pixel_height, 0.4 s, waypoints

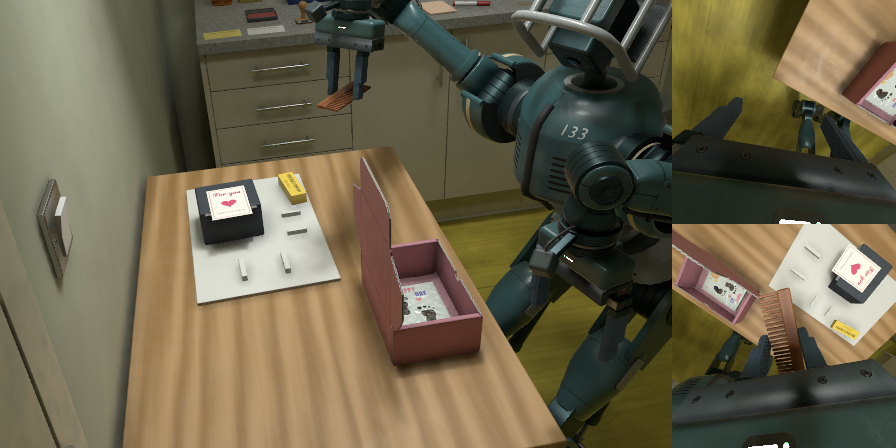R -4 442 1127, -11 98 -17, -86 -1 50, 39. L 270 580 662, 0 100 0, -45 0 90, 110. Base. Camera 760, -2 54 84, 100 5 0

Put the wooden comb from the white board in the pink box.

R399095303500478499494 L571321181 B500500500
